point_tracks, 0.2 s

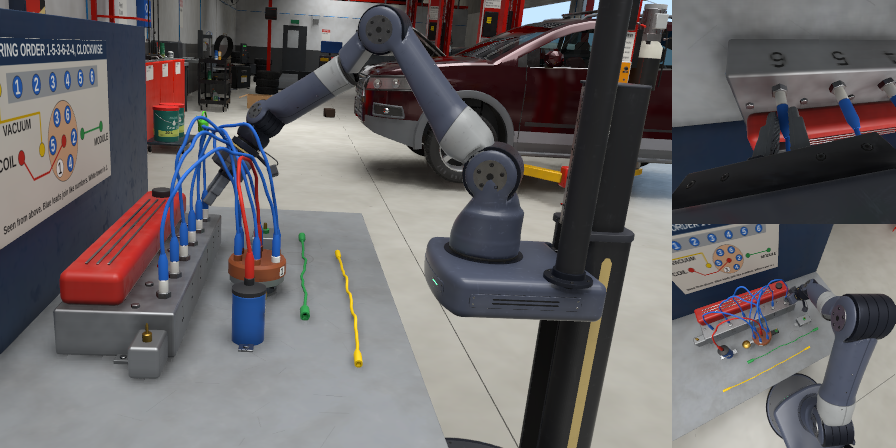R -291 -59 1412, -58 81 0, 39 28 -88, 14. Base. Camera 1293, 6 -96 -27
0: (238.2, 154.5, 1.413)
1: (205.9, 195.4, 1.427)
2: (209.0, 198.9, 1.397)
base: (0.000, 0.000, 0.000)

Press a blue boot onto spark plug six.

0: (238.0, 154.1, 1.412)
1: (205.3, 194.5, 1.431)
2: (209.3, 199.1, 1.392)
